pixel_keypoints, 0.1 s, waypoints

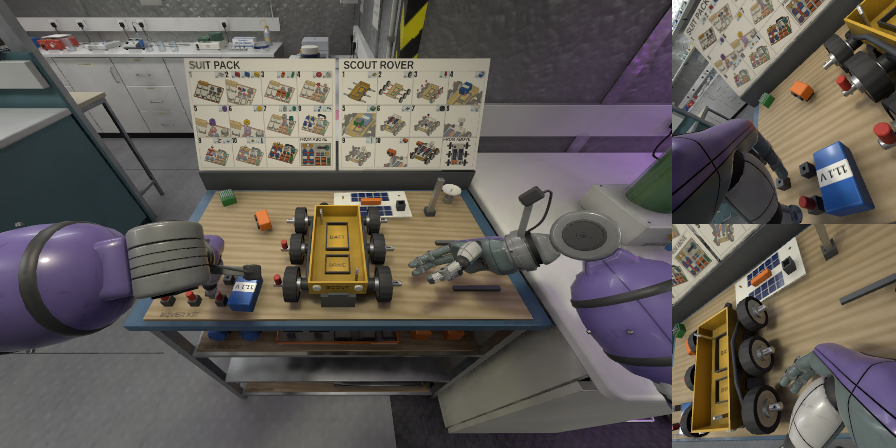R 164 88 448, -90 44 2, 2 0 100, 76, tips 15 1 124, 24 92 125, 6 92 126, -10 41 66. L -229 107 457, -23 73 64, 25 68 -69, 19, tips 14 -23 124, 15 -71 126, 7 -43 74, -10 -40 66. Base. Head 0 45. Camera 1324, 0 -71 -70

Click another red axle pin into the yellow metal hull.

R646528500598580493579563505t499500500i500500500m500500500r500500500 L372530526376609516379579523t500500500i500499500m499499500r500500500 B500500500 E503500
